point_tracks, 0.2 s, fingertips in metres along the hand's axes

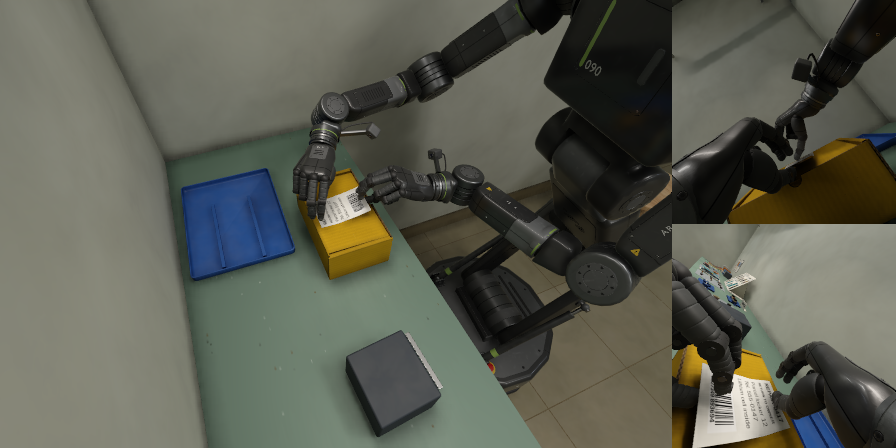R -36 -27 756, -10 94 32, -16 30 -94, 19, tips 15 30 124, 23 64 125, 6 64 125, -10 40 66, -22 39 60. L 64 -62 784, -86 41 31, 47 41 78, 15, tips 15 -31 125, 24 -61 125, 7 -61 125, -10 -40 66, -21 -39 60. Base. Camera 676, 0 -63 -77
0: (323.0, 153.0, 0.717)
1: (319.8, 207.9, 0.774)
2: (316.0, 212.8, 0.737)
3 thumb: (0.015, 0.030, 0.124)
4 index: (0.023, 0.064, 0.125)
5 middle: (0.006, 0.064, 0.125)
6 ring: (-0.010, 0.040, 0.066)
7 little: (-0.022, 0.039, 0.060)
10: (415.4, 169.7, 0.747)
11: (367.6, 198.4, 0.797)
12: (361.0, 190.8, 0.770)
13 thumb: (0.015, -0.031, 0.125)
14 index: (0.024, -0.061, 0.125)
15 middle: (0.007, -0.061, 0.125)
16 ring: (-0.010, -0.040, 0.066)
17 little: (-0.021, -0.039, 0.060)
base: (0.000, 0.000, 0.000)

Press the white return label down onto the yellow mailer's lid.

0: (323.8, 154.8, 0.722)
1: (321.4, 208.1, 0.787)
2: (316.1, 215.3, 0.736)
3 thumb: (0.013, 0.015, 0.126)
7 little: (-0.021, 0.039, 0.060)
10: (425.8, 167.6, 0.744)
11: (377.1, 196.5, 0.794)
12: (371.0, 189.0, 0.768)
